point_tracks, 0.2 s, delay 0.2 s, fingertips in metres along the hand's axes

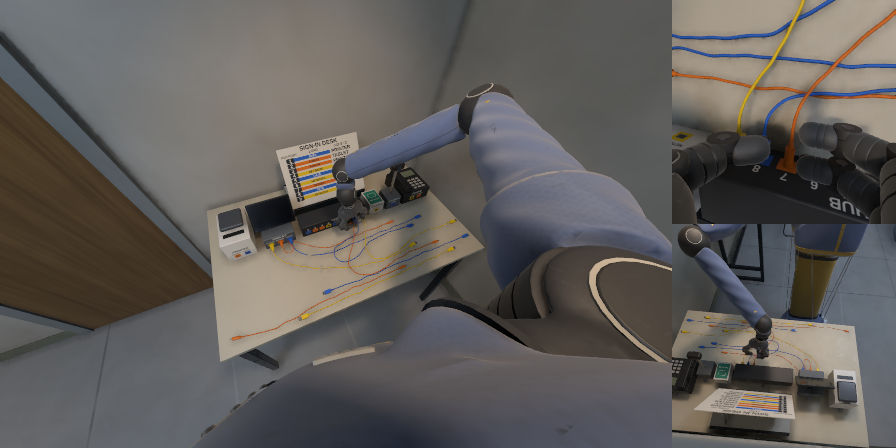R 86 -8 1095, 18 42 89, -87 48 -5, 22, tips 0 -23 158, 15 21 160, -15 22 160. Base. Camera 938, 0 -61 -79
0: (349.8, 209.8, 0.988)
1: (356.4, 219.3, 1.096)
2: (348.9, 223.5, 1.094)
3 thumb: (0.000, -0.023, 0.158)
4 index: (0.015, 0.021, 0.160)
5 middle: (-0.015, 0.022, 0.160)
base: (0.000, 0.000, 0.000)

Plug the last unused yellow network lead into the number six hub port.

0: (349.3, 209.8, 0.990)
1: (356.1, 219.3, 1.097)
2: (348.5, 223.5, 1.095)
4 index: (0.015, 0.021, 0.161)
base: (0.000, 0.000, -0.001)
